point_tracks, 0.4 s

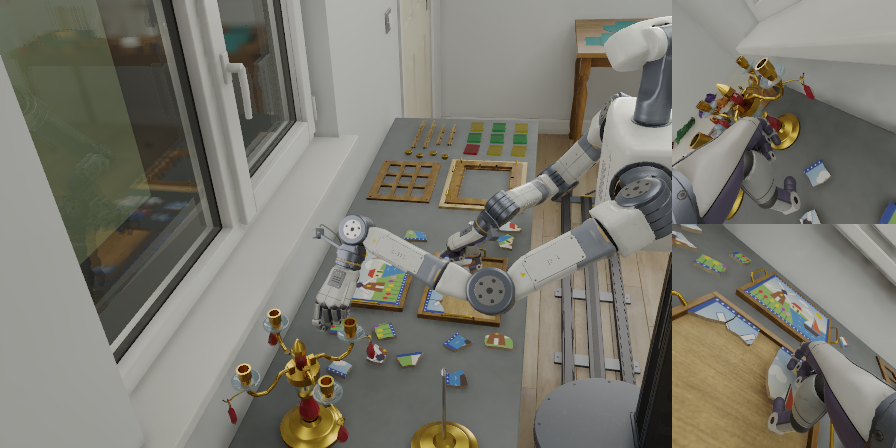R 350 130 1818, 8 88 48, -97 -5 25, 29, tips 17 18 107, 16 78 108, 6 45 64, -10 43 57, -22 41 52. L -5 225 1488, 9 84 53, 57 -48 67, 33, tips 16 -14 109, 15 -80 110, 6 -43 74, -10 -40 66, -21 -39 60. Base. Camera 1126, -9 -84 -53
0: (460.2, 232.1, 1.761)
1: (468.5, 269.8, 1.812)
2: (450.8, 268.7, 1.824)
3: (0.017, 0.018, 0.107)
4: (0.016, 0.078, 0.108)
5: (0.006, 0.045, 0.064)
6: (-0.010, 0.043, 0.057)
7: (-0.022, 0.041, 0.052)
10: (327.6, 279.4, 1.424)
11: (339.2, 314.5, 1.505)
12: (326.0, 327.9, 1.470)
13: (0.016, -0.014, 0.109)
14: (0.015, -0.080, 0.110)
15: (0.006, -0.043, 0.074)
16: (-0.010, -0.040, 0.066)
17: (-0.021, -0.039, 0.060)
base: (0.000, 0.000, 0.000)

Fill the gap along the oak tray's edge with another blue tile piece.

0: (460.2, 232.1, 1.760)
1: (465.7, 269.6, 1.814)
2: (453.5, 268.8, 1.822)
3: (0.016, 0.030, 0.104)
4: (0.018, 0.065, 0.104)
5: (0.006, 0.045, 0.063)
6: (-0.011, 0.043, 0.056)
7: (-0.022, 0.042, 0.051)
10: (329.3, 293.2, 1.445)
11: (340.7, 327.1, 1.526)
12: (327.6, 340.6, 1.490)
13: (0.015, -0.013, 0.109)
17: (-0.021, -0.039, 0.059)
